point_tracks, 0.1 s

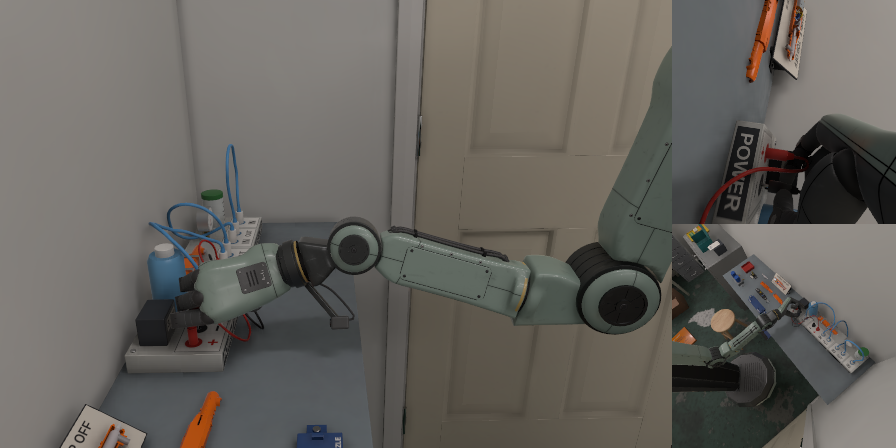R -210 127 789, -70 28 66, -65 14 -75, 0, tips 22 41 129, 25 66 131, 8 54 76, -14 52 67. Base. Camera 467, 0 -93 -37
0: (238.9, 294.6, 0.710)
1: (196.7, 308.4, 0.797)
2: (184.9, 312.0, 0.781)
3: (0.022, 0.041, 0.129)
4: (0.025, 0.066, 0.131)
5: (0.008, 0.054, 0.076)
6: (-0.014, 0.052, 0.067)
base: (0.000, 0.000, 0.000)

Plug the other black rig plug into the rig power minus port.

0: (239.0, 297.3, 0.711)
1: (196.9, 310.8, 0.798)
2: (185.3, 314.4, 0.783)
3: (0.024, 0.056, 0.122)
4: (0.027, 0.053, 0.124)
5: (0.008, 0.054, 0.075)
